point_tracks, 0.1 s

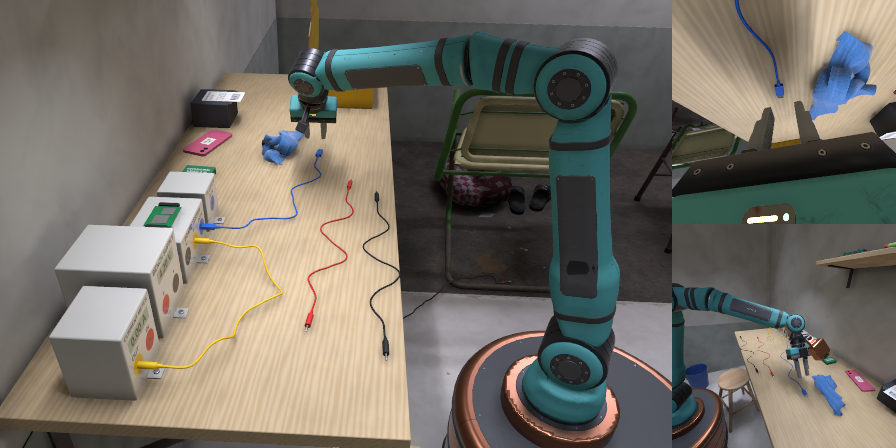R -53 -234 1436, 1 45 89, -100 -4 3, 30. Camera 675, 1 -83 -55
0: (312.3, 102.0, 1.329)
1: (324.2, 132.5, 1.435)
2: (304.9, 131.8, 1.437)

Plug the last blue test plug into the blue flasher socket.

0: (311.8, 108.7, 1.355)
1: (326.1, 138.5, 1.458)
2: (307.5, 136.9, 1.465)
